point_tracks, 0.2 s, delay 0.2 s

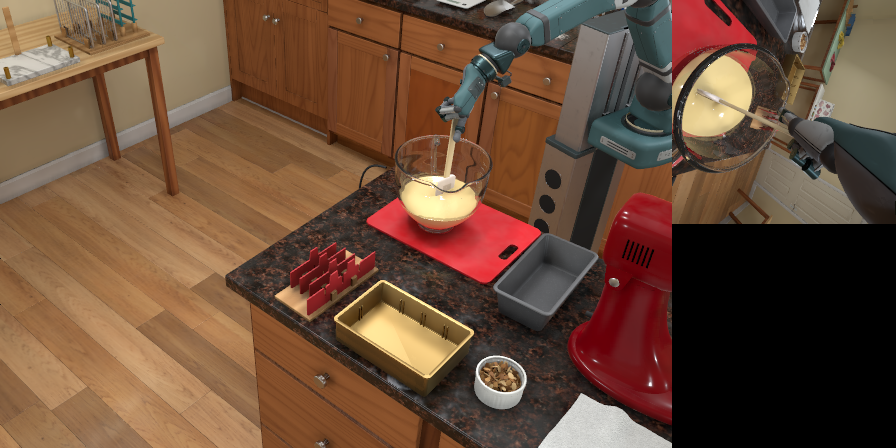R 213 -244 1542, -78 28 56, -17 76 -62, 0, tips 66 95 80, 23 45 58, 5 45 53. Base. Camera 1915, 1 -80 -60
0: (477.6, 93.7, 1.475)
1: (430.3, 111.6, 1.549)
2: (429.5, 117.5, 1.536)
3: (0.066, 0.095, 0.080)
4: (0.023, 0.045, 0.058)
5: (0.005, 0.045, 0.053)
base: (0.000, 0.000, 0.000)

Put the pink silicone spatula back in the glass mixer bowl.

0: (480.6, 73.6, 1.429)
1: (432.1, 94.5, 1.503)
2: (431.4, 100.3, 1.490)
3: (0.065, 0.095, 0.080)
4: (0.023, 0.046, 0.057)
5: (0.005, 0.046, 0.053)
